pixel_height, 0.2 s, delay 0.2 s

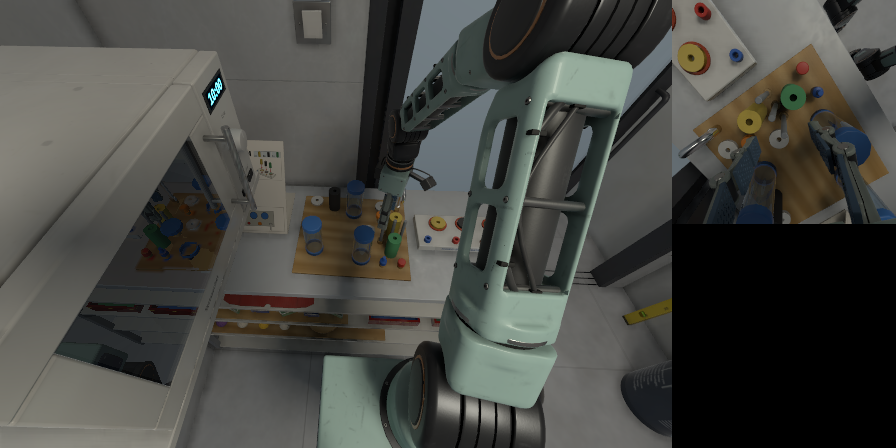R 146 604 500, 0 100 -1, -40 -1 -91, 68. Base. Camera 760, 0 79 61, 100 0 0

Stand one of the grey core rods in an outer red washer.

R385219127500500500461 B500500500
